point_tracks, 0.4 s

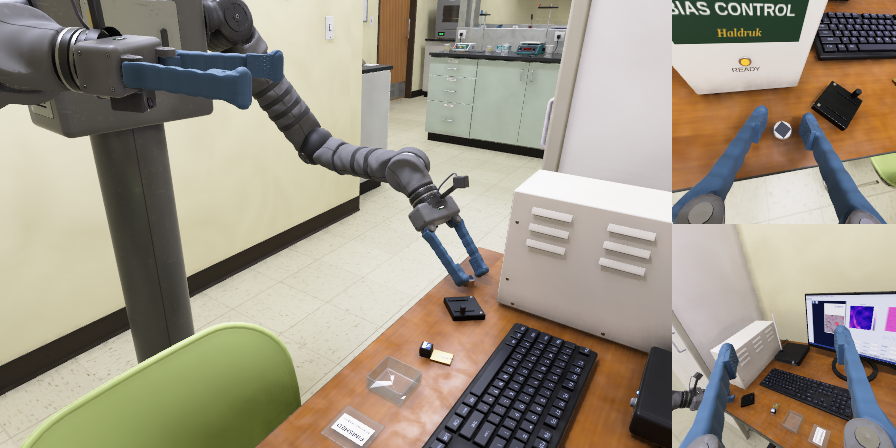R -78 -148 471, 99 10 -6, -10 44 -89, 124. L 265 96 930, 45 85 -29, -80 24 -54, 42. Camera 1232, 0 -91 -40
0: (140.9, 64.9, 0.479)
1: (272.7, 65.0, 0.536)
2: (236.4, 87.9, 0.407)
10: (438.1, 220.4, 0.964)
11: (458.7, 276.6, 0.913)
12: (479.3, 267.1, 0.947)

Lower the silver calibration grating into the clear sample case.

0: (140.9, 64.9, 0.479)
1: (272.7, 65.0, 0.536)
2: (236.3, 87.8, 0.407)
10: (438.1, 220.3, 0.964)
11: (463.2, 274.5, 0.920)
12: (475.0, 269.0, 0.940)
